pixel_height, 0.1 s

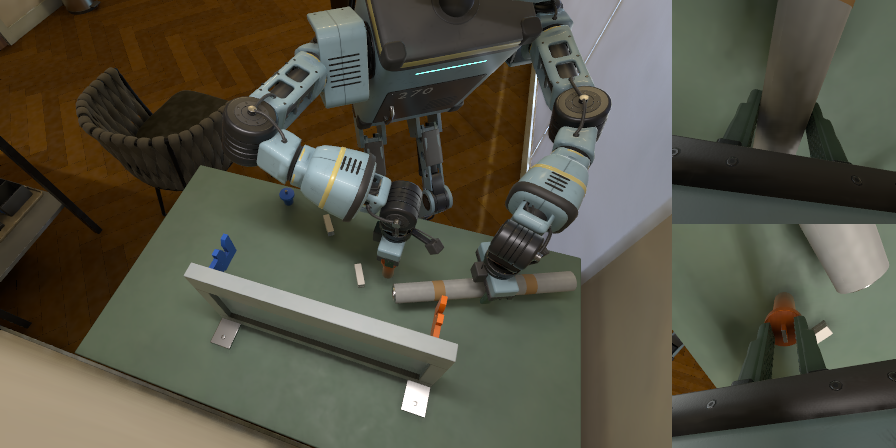R 92 788 402, -1 100 0, -35 0 -94, 22. L 293 815 333, 1 100 1, 5 1 -100, 43. Base. Camera 883, -4 85 53, 100 5 0

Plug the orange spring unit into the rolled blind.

R391256094500500500478 L482287068500500500490
